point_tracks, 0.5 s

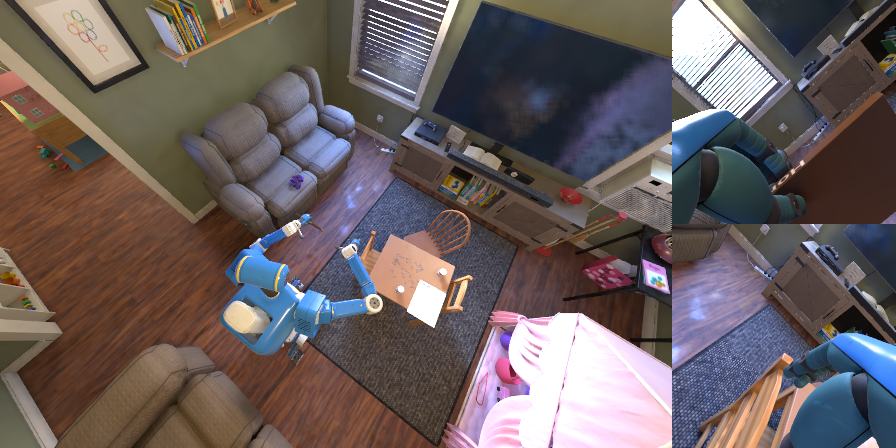R 120 171 1566, -2 46 89, 55 -74 39, 96, tips 15 -12 123, 21 106 124, 4 106 125. L -193 -18 1605, 18 15 97, -52 85 -3, 2, tips 14 -38 124, 21 -56 124, 4 -56 125. Base. Camera 2292, 3 -46 -89
0: (353.9, 240.8, 1.459)
1: (347.8, 254.0, 1.543)
2: (356.4, 241.1, 1.589)
3: (0.015, -0.012, 0.123)
4: (0.021, 0.106, 0.124)
5: (0.004, 0.106, 0.125)
10: (302.6, 217.6, 1.488)
11: (307.2, 221.8, 1.604)
12: (308.8, 219.1, 1.605)
13: (0.014, -0.038, 0.124)
14: (0.021, -0.056, 0.124)
15: (0.004, -0.056, 0.125)
base: (0.000, 0.000, 0.000)

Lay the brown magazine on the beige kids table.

0: (354.0, 241.2, 1.456)
1: (347.9, 254.3, 1.540)
2: (356.6, 241.3, 1.586)
10: (302.6, 217.8, 1.483)
11: (307.3, 221.8, 1.600)
12: (308.8, 219.5, 1.601)
13: (0.015, -0.049, 0.120)
14: (0.020, -0.048, 0.121)
15: (0.004, -0.050, 0.122)
base: (-0.055, -0.141, 0.008)
